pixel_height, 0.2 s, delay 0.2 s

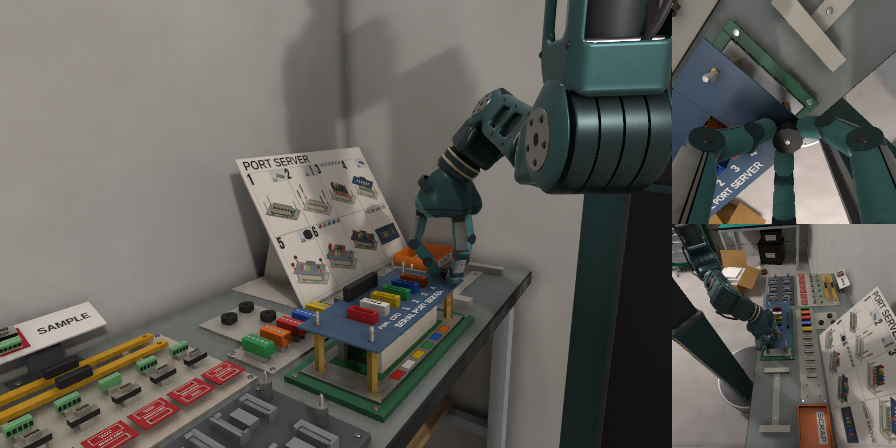R 170 228 653, 2 100 0, 92 -1 -38, 22, tips 0 -17 152, 19 11 152, -17 10 152. Base. Camera 320, -1 22 98, 100 3 0

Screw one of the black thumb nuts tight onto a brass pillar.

R446270091500573500504t500497499i502502499m498501499 B500500500
